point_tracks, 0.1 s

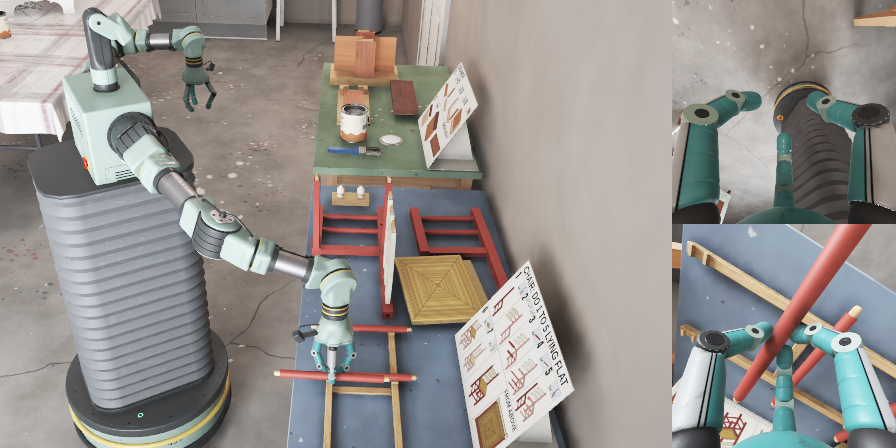R -8 345 1549, -4 94 33, 5 -32 94, 17, tips 0 -21 146, 13 8 144, -12 8 144. L -494 -427 2401, -3 83 55, 100 3 0, 53, tips 0 34 147, 30 -17 146, -30 -17 146. Base. Camera 1244, 2 -83 -56
0: (333.5, 325.8, 1.510)
1: (331.2, 376.6, 1.531)
2: (332.2, 367.9, 1.567)
3: (0.000, -0.021, 0.146)
4: (0.013, 0.008, 0.144)
5: (-0.012, 0.008, 0.144)
10: (194.3, 71.9, 2.335)
11: (207.3, 104.3, 2.402)
12: (187.0, 103.6, 2.401)
13: (0.000, 0.034, 0.147)
14: (0.030, -0.017, 0.146)
15: (-0.030, -0.017, 0.146)
base: (0.000, 0.000, 0.000)

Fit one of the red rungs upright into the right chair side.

0: (329.0, 315.2, 1.518)
1: (335.8, 363.1, 1.550)
2: (336.5, 357.7, 1.570)
3: (0.000, -0.011, 0.142)
4: (0.014, 0.003, 0.144)
5: (-0.013, 0.002, 0.143)
10: (194.4, 72.0, 2.335)
11: (207.5, 104.3, 2.402)
12: (187.1, 103.6, 2.402)
13: (0.000, 0.035, 0.147)
